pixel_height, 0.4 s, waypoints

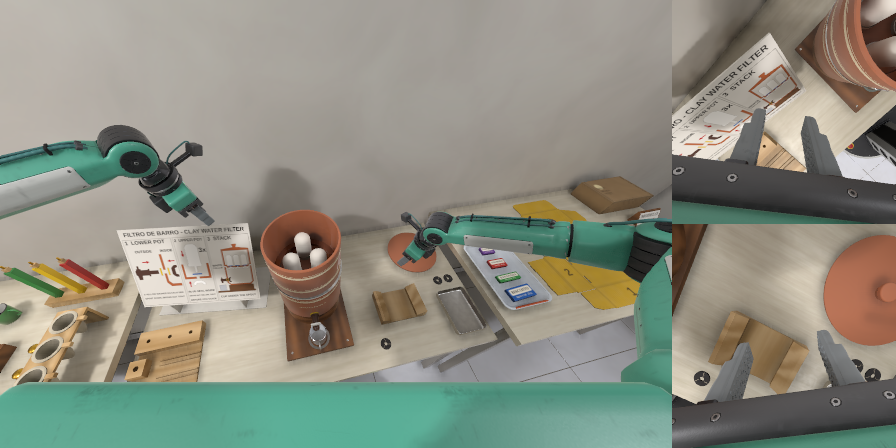R 250 670 448, -17 96 21, 65 -5 75, 64. L -336 410 396, 12 97 20, 72 5 -69, 36. Base. Head 0 48. Camera 907, 0 75 67, 100 0 0

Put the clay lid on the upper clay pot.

R405255237 L203215497500500500500 B512442596
